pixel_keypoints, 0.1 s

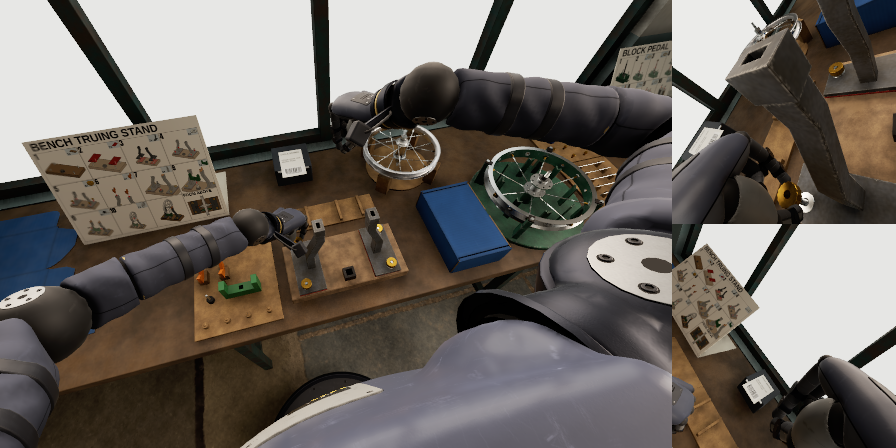R 11 -152 572, -14 41 90, -65 -72 22, 0, tips 15 40 124, 17 51 125, 6 44 68, -10 42 60, -21 40 54. L -102 44 784, 0 55 84, -50 72 -47, 12, tips 16 -28 124, 16 -65 125, 6 -45 62, -10 -42 56, -22 -42 51. Base. Head -27 57. Camera 773, 0 -55 -84

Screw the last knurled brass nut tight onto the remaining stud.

R517307501509388499500375502t499503499i500496499m500500500r500501500l500500500 L455486504458528507463520500t500489497i501510497m500500500r500501501l500500500 B500500500 E501500
